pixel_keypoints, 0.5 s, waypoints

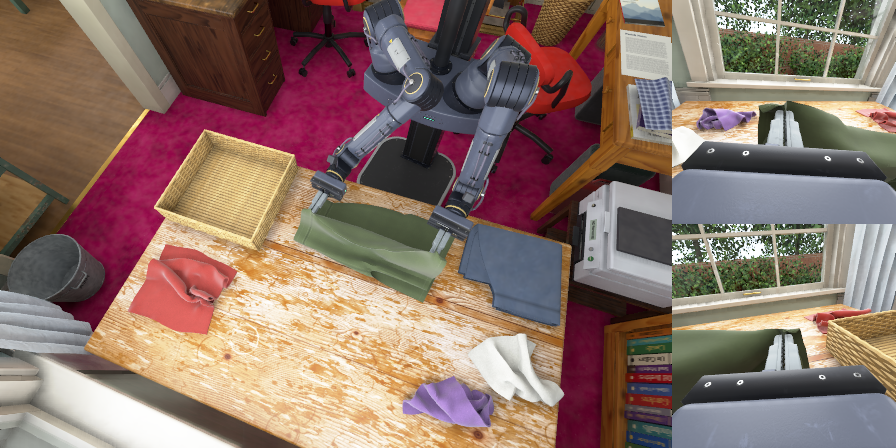R -72 -48 1049, -51 81 -29, -86 -45 24, 3. L 271 75 898, -52 80 -30, -85 -46 25, 2. Base. Camera 1837, -4 -41 -91

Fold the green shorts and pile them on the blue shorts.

R494437494476482494473479492 L612494484592546483597550485 B500500500
